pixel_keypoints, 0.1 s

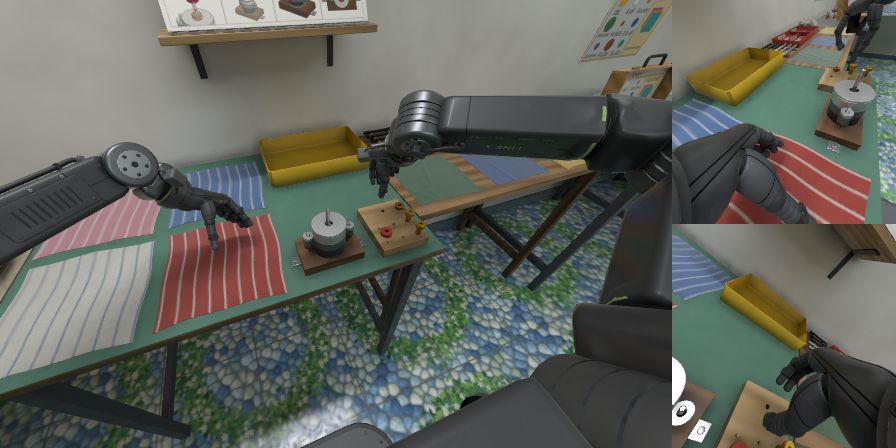R 94 -83 551, 0 71 71, -13 -70 70, 34, tips 13 14 105, 20 61 105, 5 61 105, -9 34 55, -18 33 49. L -213 19 521, 39 87 30, -35 44 -83, 81, tips 13 10 103, 18 -89 104, 3 -90 105, -11 -90 102, -24 -88 86. Base. Head -20 45. Camera 467, 0 -71 -71

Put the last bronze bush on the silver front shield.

R557364530551450532547431522t500502500i500501500m500501500r501500500l500500501 L365432500 B500500500 E500500
